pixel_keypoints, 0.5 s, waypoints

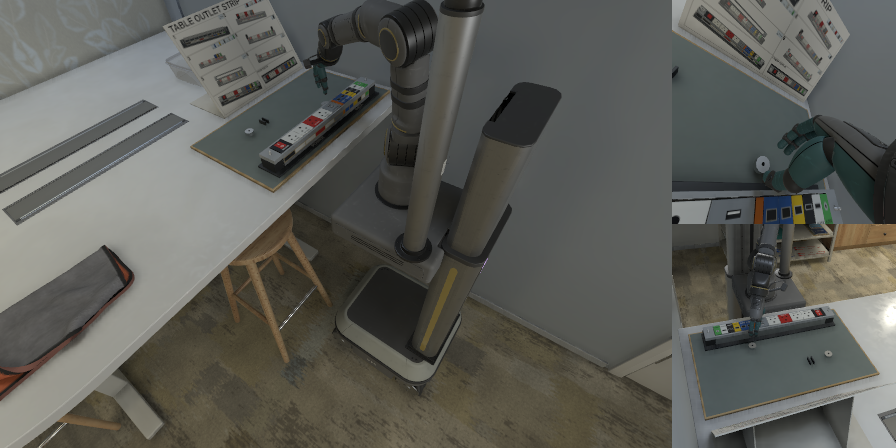R -42 -430 1032, 7 65 76, -35 -69 63, 35, tips 13 17 104, 18 64 105, 4 64 105. Base. Camera 1607, -6 -64 -77

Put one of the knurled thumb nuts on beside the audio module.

R482239525488304521484290527t500497500i500502500m500501500 B500500500
